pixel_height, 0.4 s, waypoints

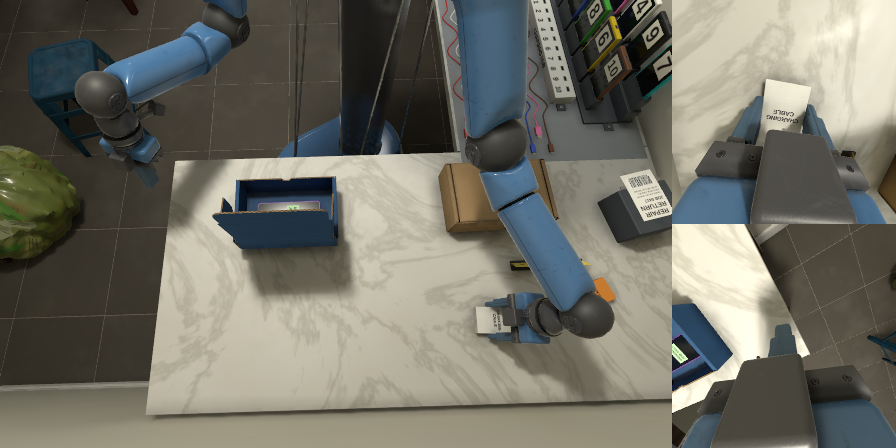R -412 731 339, -7 97 -25, -96 0 27, 0. L 346 838 46, -28 96 1, 3 0 100, 57. Base. Camera 857, -1 95 31, 100 1 0

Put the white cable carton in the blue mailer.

R150179126 L495311061500495500496 B500500500
